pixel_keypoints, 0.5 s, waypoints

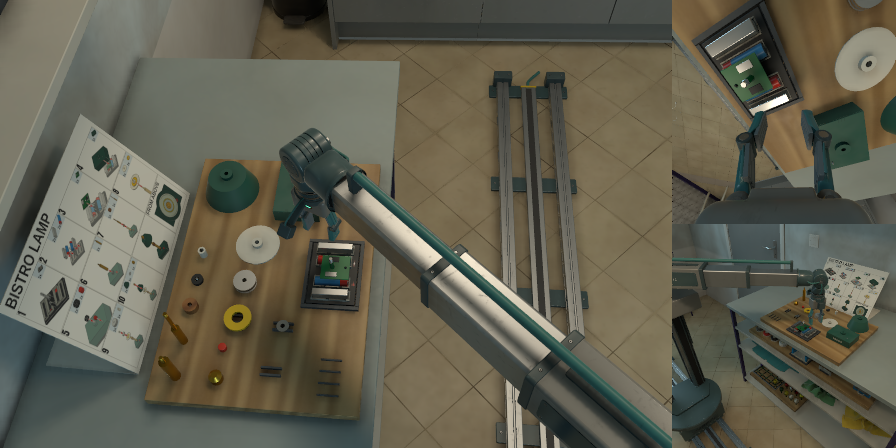R -30 6 1310, 8 53 85, -87 -37 32, 44. Base. Camera 1218, -8 -53 -85

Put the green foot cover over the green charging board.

R452368559464439551457407558 B500500500
